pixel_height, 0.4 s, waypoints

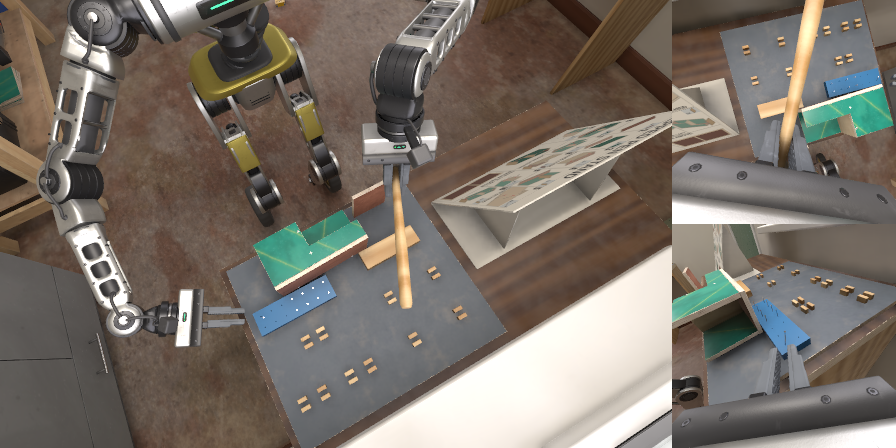R -255 752 69, 90 43 7, 7 0 -100, 12. L 71 555 269, 2 93 -35, -100 2 -1, 12. Base. Camera 806, -6 94 34, 100 6 0

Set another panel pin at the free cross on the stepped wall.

R244313066505525541500 L394187252500500500488 B500500500
